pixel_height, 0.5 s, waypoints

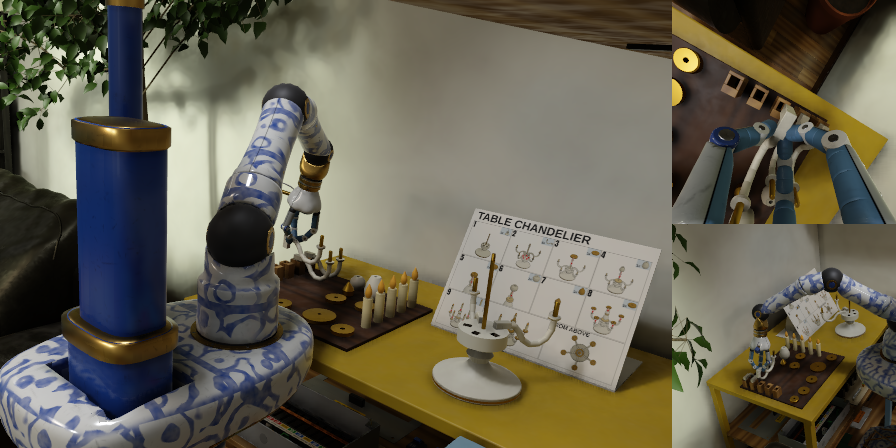R -76 460 1634, -19 97 17, 64 -1 76, 8, tips 0 -17 146, 7 6 143, -7 5 143. Base. Camera 582, 2 25 97, 100 -7 0

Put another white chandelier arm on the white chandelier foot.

R297225158500500500492t500519490i495486493m503489495 B500500500
